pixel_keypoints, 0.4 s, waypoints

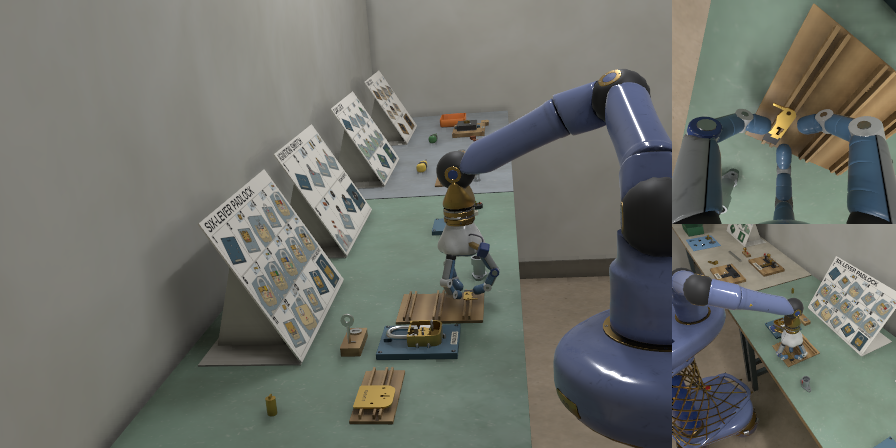R 256 139 1650, 11 96 26, -98 5 21, 32, tips 0 -24 133, 21 12 133, -20 12 132. Base. Camera 617, -10 -96 -27

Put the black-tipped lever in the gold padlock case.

R623520500638605501615605500t500502500i498499500m501500501 B500500500
